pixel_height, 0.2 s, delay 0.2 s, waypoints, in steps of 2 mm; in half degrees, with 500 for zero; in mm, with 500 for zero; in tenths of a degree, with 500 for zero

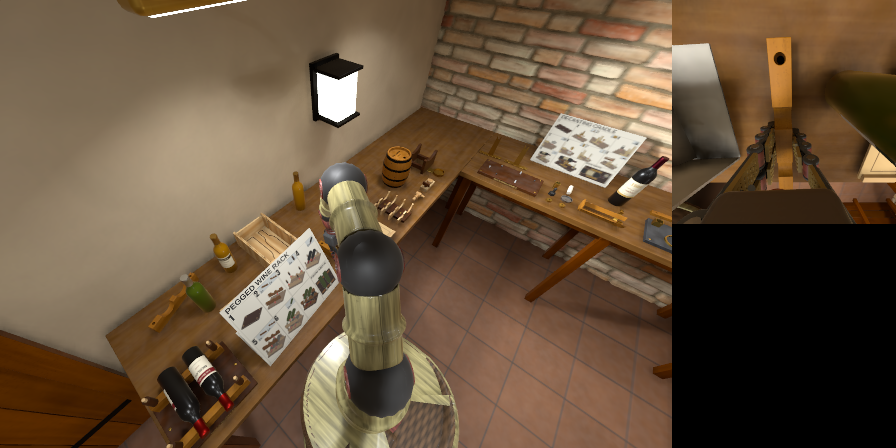R 22 1013 664, 17 98 -12, 61 0 80, 22. Base. Camera 1866, 0 76 65, 100 0 0

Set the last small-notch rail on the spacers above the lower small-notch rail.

R339253439500500499478 B500500500
